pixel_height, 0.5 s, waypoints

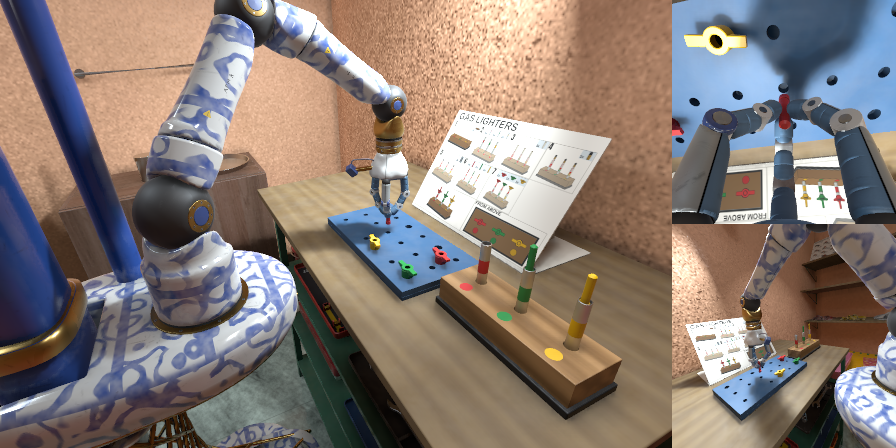R 105 372 790, 0 100 0, 28 0 96, 6, tips 0 -11 146, 10 6 146, -8 5 145. Base. Camera 456, -3 45 89, 100 6 0

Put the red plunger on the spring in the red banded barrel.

R392209092500500500494t500506497i492495495m507496496 B500500500
